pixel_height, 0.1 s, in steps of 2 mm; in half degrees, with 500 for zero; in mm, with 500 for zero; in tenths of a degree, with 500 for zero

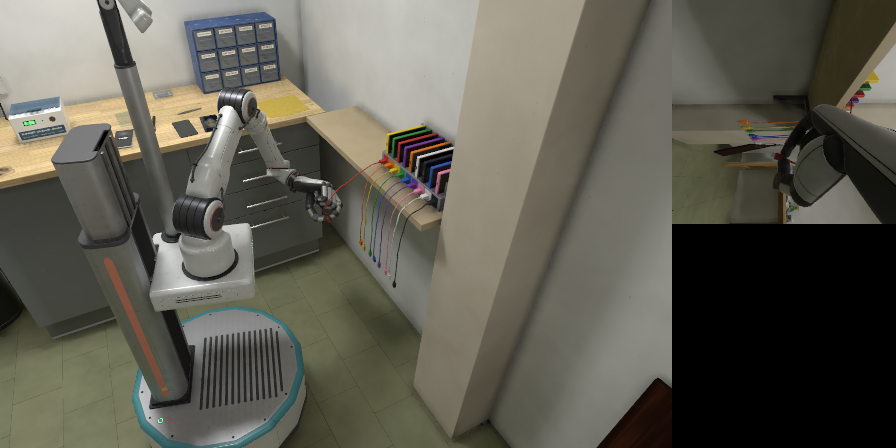R -38 1004 1311, 25 53 -81, 95 -30 10, 0, tips 24 54 154, 26 78 156, 9 64 89, -14 60 80, -31 60 73. Base. Camera 1728, -1 61 79, 100 1 0

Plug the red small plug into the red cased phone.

R323211383522520490500t504519489i503483490m500500500r500499500l501500500 B500500500
